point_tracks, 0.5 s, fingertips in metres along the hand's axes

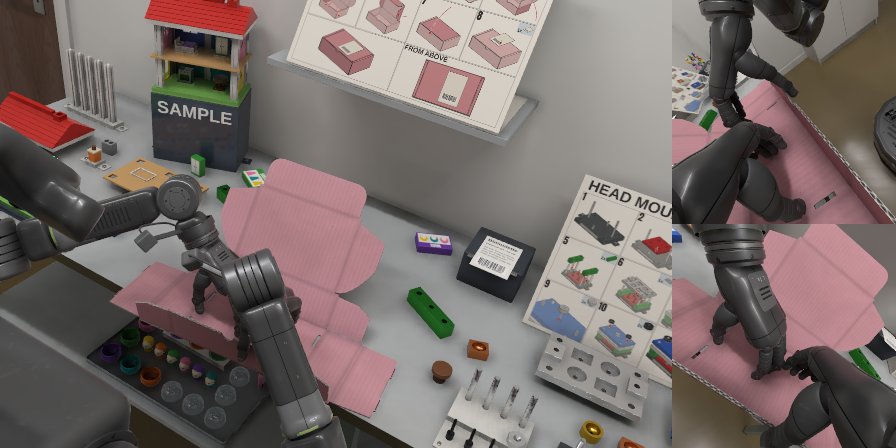R -129 178 1012, -22 81 55, 34 -46 82, 86, tips 13 -4 124, 21 97 125, 4 97 126, -12 97 122, -28 97 106. L -201 162 1076, -15 83 53, -87 -37 33, 71, tips 15 -4 124, 21 -91 126, 3 -90 124, -12 -92 122, -28 -93 108. Base. Camera 793, 13 -81 -58
0: (267.6, 276.3, 0.947)
1: (240.4, 352.9, 0.969)
2: (269.6, 313.7, 1.056)
3 thumb: (0.013, -0.004, 0.124)
4 index: (0.021, 0.097, 0.125)
5 middle: (0.004, 0.097, 0.126)
6 ring: (-0.012, 0.097, 0.122)
7 little: (-0.028, 0.097, 0.106)
10: (222.6, 261.4, 1.012)
11: (198.0, 306.0, 1.091)
12: (240.5, 327.9, 1.061)
13 thumb: (0.015, -0.004, 0.124)
14 index: (0.021, -0.091, 0.126)
15 middle: (0.003, -0.090, 0.124)
16 ring: (-0.012, -0.092, 0.122)
17 little: (-0.028, -0.093, 0.108)
base: (0.000, 0.000, 0.000)

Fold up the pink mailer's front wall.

0: (265.1, 287.2, 0.973)
1: (233.7, 362.6, 0.983)
2: (265.0, 329.9, 1.073)
3 thumb: (0.016, -0.003, 0.125)
7 little: (-0.028, 0.098, 0.106)
10: (220.4, 252.2, 1.006)
11: (192.1, 296.9, 1.085)
12: (239.7, 321.5, 1.052)
13 thumb: (0.015, 0.002, 0.124)
14 index: (0.021, -0.096, 0.126)
15 middle: (0.004, -0.096, 0.125)
16 ring: (-0.012, -0.096, 0.122)
17 little: (-0.028, -0.097, 0.106)
